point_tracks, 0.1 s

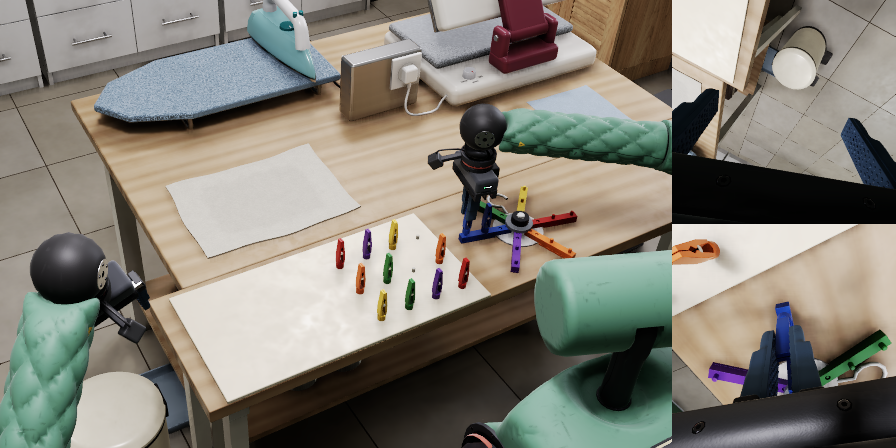R 272 -25 1790, -3 76 65, -30 -63 72, 11. L -323 144 1234, -2 43 90, -78 56 -29, 110. Base. Camera 1214, 3 -76 -65
0: (475.8, 163.5, 1.712)
1: (471.2, 215.3, 1.779)
2: (464.9, 205.8, 1.801)
10: (85.8, 294.6, 1.126)
11: (65.9, 353.0, 1.216)
12: (144.5, 298.1, 1.253)
base: (0.000, 0.000, 0.000)

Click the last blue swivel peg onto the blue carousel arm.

0: (474.9, 168.6, 1.719)
1: (469.3, 218.4, 1.790)
2: (465.2, 212.2, 1.804)
10: (85.6, 294.8, 1.126)
11: (65.7, 353.2, 1.216)
12: (144.3, 298.3, 1.253)
